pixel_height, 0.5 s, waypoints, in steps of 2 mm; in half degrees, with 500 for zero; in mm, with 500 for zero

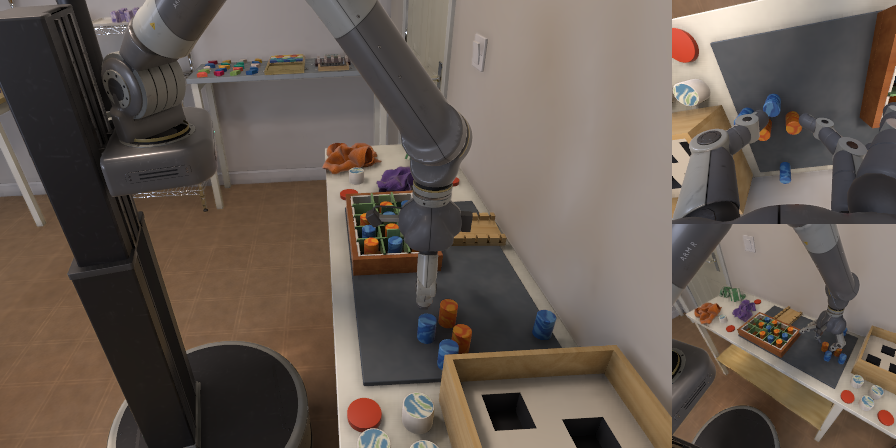R 137 513 608, 0 100 1, 17 -1 99, 42, tips 0 -34 176, 30 125 157, 0 31 178, -30 125 157. Camera 1453, -2 53 85, 100 4 0

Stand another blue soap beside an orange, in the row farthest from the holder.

R429301461499507500499t500500500i500500501m500500500r500499500
